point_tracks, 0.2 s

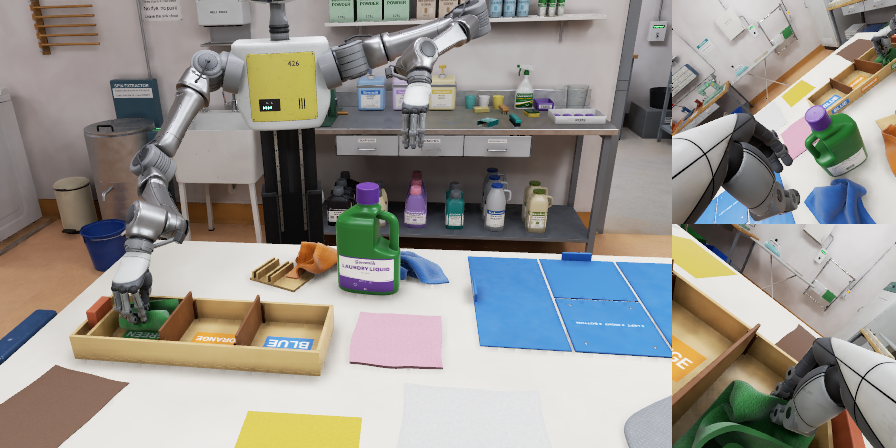R -452 214 1280, 2 95 30, -15 30 -94, 3, tips 16 35 135, 26 52 135, 6 56 138, -11 52 131. L 196 -219 1459, 4 92 39, 19 -39 90, 30, tips 15 -28 134, 25 -74 135, 7 -74 135, -11 -74 131. Base. Camera 746, -4 -92 -40
0: (132.5, 267.6, 1.243)
1: (141.6, 313.6, 1.291)
2: (136.7, 318.2, 1.269)
3: (0.016, 0.035, 0.135)
4: (0.026, 0.052, 0.135)
5: (0.006, 0.056, 0.138)
6: (-0.011, 0.052, 0.131)
10: (410.3, 93.7, 1.412)
11: (410.1, 137.4, 1.482)
12: (408.8, 142.3, 1.437)
13: (0.015, -0.028, 0.134)
14: (0.025, -0.074, 0.135)
15: (0.007, -0.074, 0.135)
16: (-0.011, -0.074, 0.131)
base: (0.000, 0.000, 0.000)

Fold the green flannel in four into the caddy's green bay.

0: (131.8, 273.7, 1.242)
1: (137.3, 323.3, 1.272)
2: (132.8, 326.3, 1.252)
3: (0.019, 0.061, 0.126)
4: (0.022, 0.039, 0.129)
5: (0.006, 0.045, 0.132)
6: (-0.011, 0.052, 0.132)
10: (410.4, 93.7, 1.412)
11: (410.2, 137.4, 1.482)
12: (408.9, 142.3, 1.437)
14: (0.024, -0.074, 0.135)
16: (-0.011, -0.074, 0.132)
